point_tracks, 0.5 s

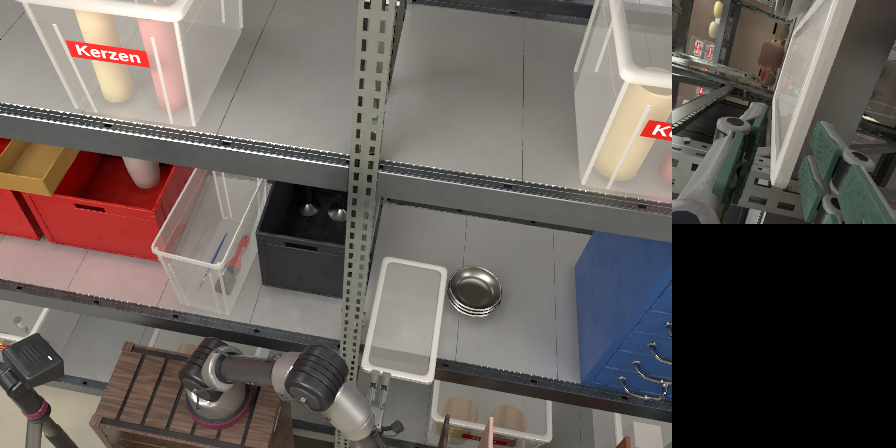R 118 427 1715, 22 -73 65, -2 66 75, 37. Camera 1626, 2 -62 -78
0: (370.4, 422.4, 1.637)
1: (379.4, 375.9, 1.693)
2: (377.9, 386.0, 1.736)

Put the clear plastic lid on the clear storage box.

0: (365.1, 425.3, 1.653)
1: (373.5, 377.7, 1.700)
2: (372.1, 388.0, 1.753)
